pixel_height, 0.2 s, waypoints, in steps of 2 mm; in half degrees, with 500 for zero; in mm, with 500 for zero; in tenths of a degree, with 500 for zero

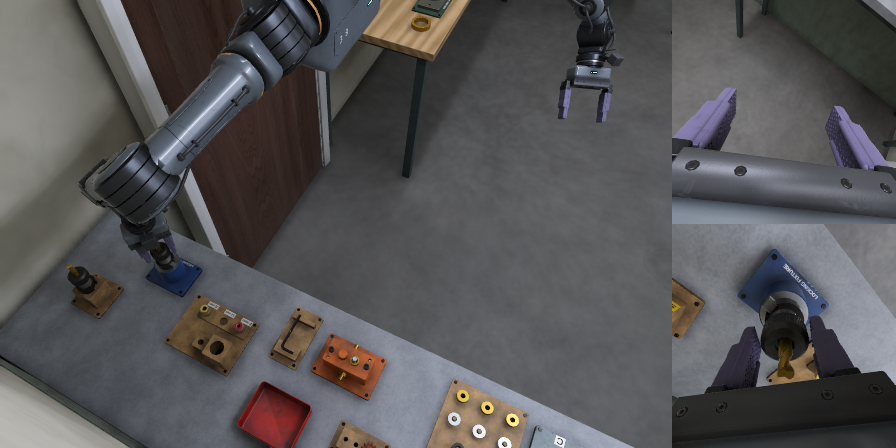R -458 1041 619, 0 100 1, 90 -1 44, 52. L 621 955 962, -10 67 -74, -99 -12 2, 94. Base. Camera 2018, -2 83 55, 100 3 0

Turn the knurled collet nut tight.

R159250488500448500500 L581115531 B500500500
